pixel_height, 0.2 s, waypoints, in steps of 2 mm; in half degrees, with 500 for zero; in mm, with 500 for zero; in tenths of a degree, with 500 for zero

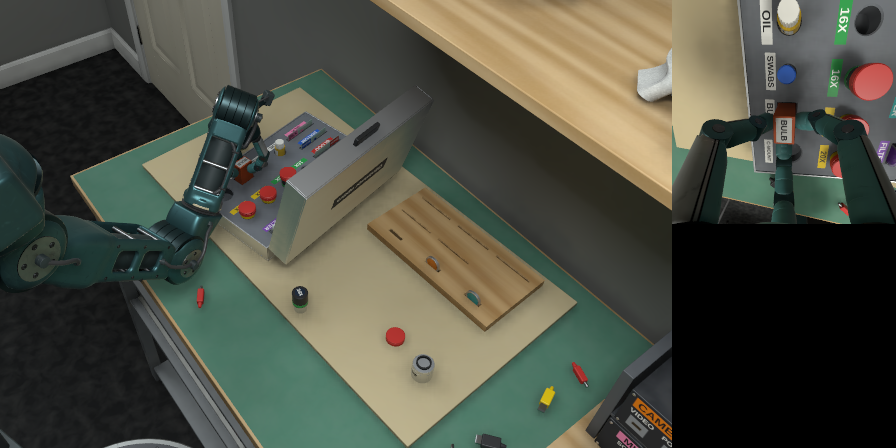R -175 955 1009, 1 99 13, 32 12 -94, 22, tips 0 -19 152, 18 10 152, -16 9 152. Base. Camera 1900, 1 75 67, 100 -1 0

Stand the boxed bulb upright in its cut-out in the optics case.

R240165472500500500485t500507497i490495495m510495495 B500500500
